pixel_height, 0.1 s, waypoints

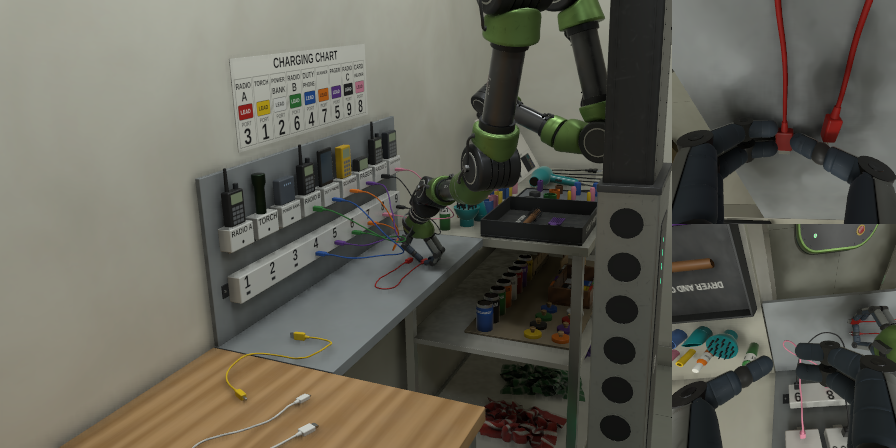R 390 427 1972, -20 97 11, -49 0 -87, 21, tips 0 -19 130, 12 19 130, -12 18 130. L 209 646 1830, 16 98 14, -75 2 66, 11, tips 0 15 127, 12 -14 128, -12 -13 130. Base. Camera 646, -2 27 96, 100 6 0

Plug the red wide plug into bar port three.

R478171219500499501499t500500500i500500500m500500500 L425263000500500500489t500491496i500507498m500506497 B500500500
